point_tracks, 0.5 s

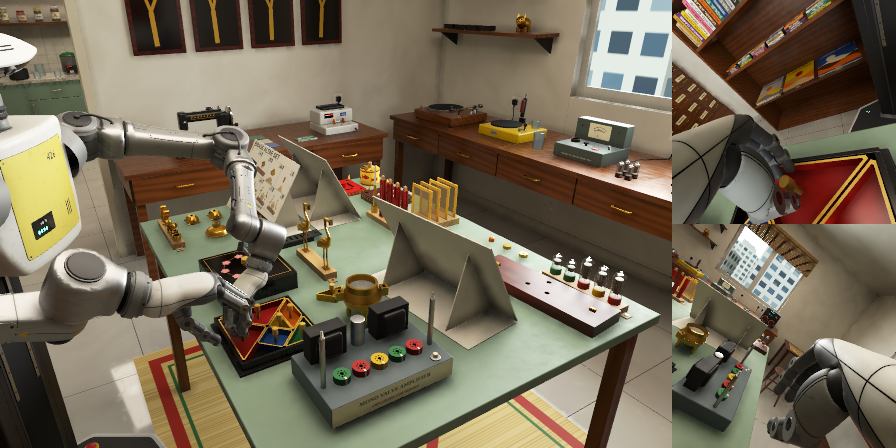R -175 166 794, 40 75 53, 82 -55 16, 27, tips 15 29 134, 25 72 136, 6 72 135, -11 73 131. L -233 254 1230, 2 93 37, 51 -33 79, 23, tips 15 -30 135, 25 -69 136, 6 -69 135, -11 -66 131. Base. Camera 784, -2 -91 -41
0: (182.6, 275.2, 0.730)
1: (212.2, 336.2, 0.790)
2: (237.4, 319.0, 0.798)
3: (0.015, 0.029, 0.134)
4: (0.025, 0.072, 0.136)
5: (0.006, 0.072, 0.135)
6: (-0.011, 0.073, 0.131)
10: (235.8, 283.2, 1.185)
11: (246.0, 322.1, 1.246)
12: (234.4, 330.7, 1.213)
13: (0.015, -0.030, 0.135)
14: (0.025, -0.069, 0.136)
15: (0.006, -0.069, 0.135)
16: (-0.011, -0.066, 0.131)
base: (0.000, 0.000, 0.000)

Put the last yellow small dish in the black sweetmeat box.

0: (182.7, 275.3, 0.730)
1: (212.2, 336.4, 0.790)
2: (237.5, 319.1, 0.798)
10: (238.2, 271.2, 1.181)
11: (247.3, 310.8, 1.243)
12: (237.5, 319.3, 1.207)
13: (0.015, -0.031, 0.135)
14: (0.025, -0.071, 0.136)
15: (0.006, -0.071, 0.135)
16: (-0.011, -0.072, 0.131)
